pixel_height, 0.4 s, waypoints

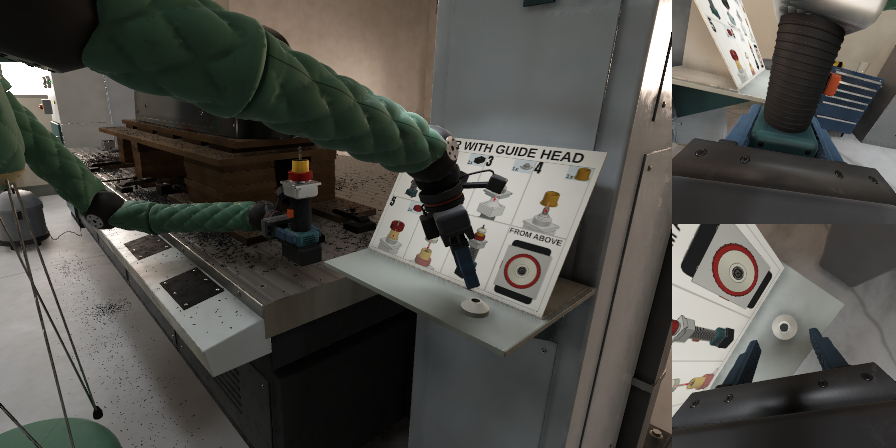R 219 285 642, 36 93 -3, -8 0 -100, 69. L -78 337 975, 62 0 -79, -79 -1 -62, 64. Base. Camera 461, 0 30 95, 100 0 0

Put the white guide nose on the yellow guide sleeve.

R472303115500501500500 L303233126500500500490 B500500500
